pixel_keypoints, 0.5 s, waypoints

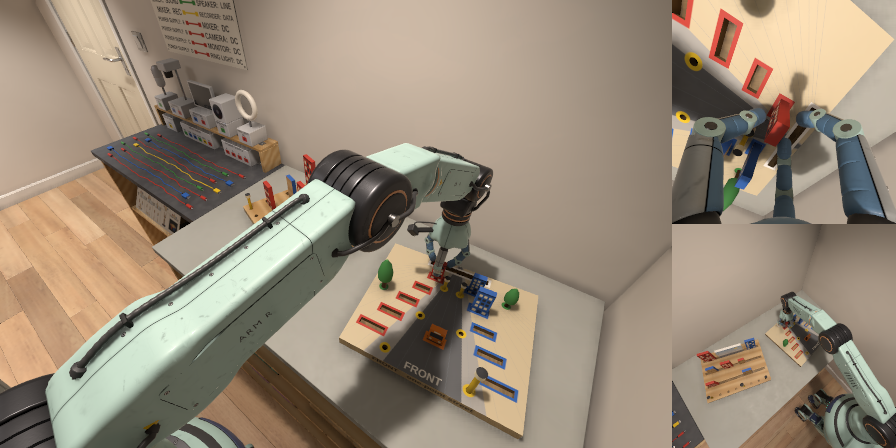R 270 101 782, 1 77 64, 50 -56 66, 38, tips 0 -32 147, 21 12 146, -21 12 146. Base. Camera 683, -3 -74 -67

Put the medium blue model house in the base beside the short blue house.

R615499490600565487607541494t500505500i502501500m498501500
